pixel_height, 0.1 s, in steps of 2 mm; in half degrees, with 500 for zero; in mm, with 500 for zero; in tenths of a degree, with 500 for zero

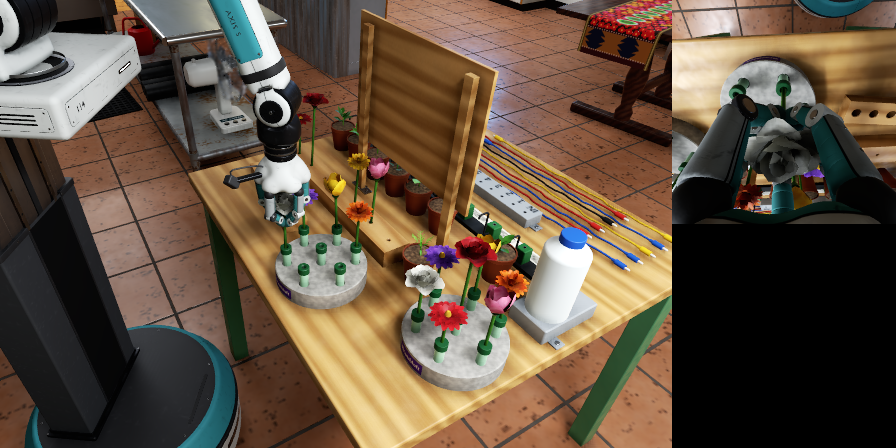R -97 614 807, 0 100 2, 45 -1 89, 2, tips 0 -10 143, 8 1 145, 1 9 141, -7 4 143, -8 -5 144. Base. Camera 1578, 1 61 79, 100 -1 0

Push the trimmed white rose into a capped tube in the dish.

R284225472500500500498t500506496i476505482m495485490r514487486l519515483 B500500500
